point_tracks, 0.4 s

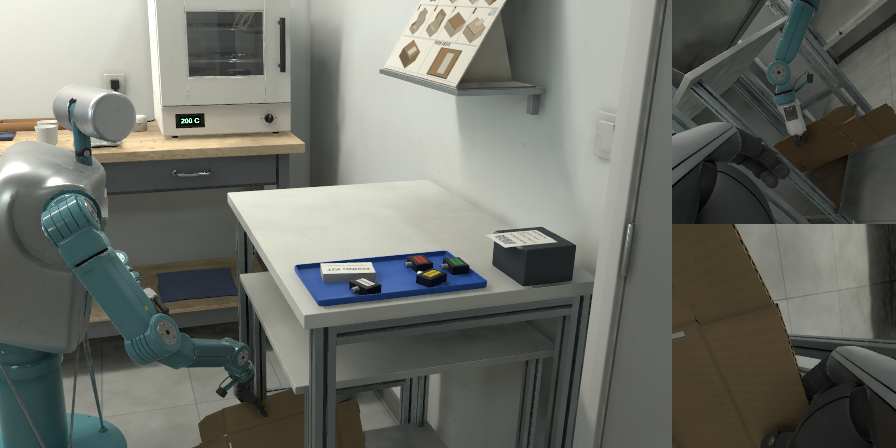R -198 502 1924, 61 77 17, -46 18 87, 0, tips 15 38 124, 22 51 125, 2 49 125. L -534 297 2110, 27 96 10, -78 15 61, 72, tips 15 -3 125, 21 -90 125, 4 -90 125. Base. Camera 1442, 1 -95 -30
0: (232.3, 378.3, 1.904)
1: (262.3, 411.6, 1.915)
2: (259.5, 411.2, 1.932)
3: (0.015, 0.038, 0.124)
4: (0.022, 0.051, 0.125)
5: (0.002, 0.049, 0.125)
10: (140.2, 285.6, 2.098)
11: (142.6, 325.6, 2.137)
12: (162.2, 323.5, 2.082)
13: (0.015, -0.003, 0.125)
14: (0.021, -0.090, 0.125)
15: (0.004, -0.090, 0.125)
base: (0.000, 0.000, 0.000)

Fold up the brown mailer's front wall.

0: (230.6, 369.8, 1.888)
1: (260.9, 403.5, 1.899)
2: (258.1, 403.2, 1.917)
3: (0.018, 0.065, 0.112)
4: (0.019, 0.034, 0.117)
5: (0.005, 0.039, 0.119)
13: (0.015, -0.004, 0.125)
14: (0.021, -0.089, 0.126)
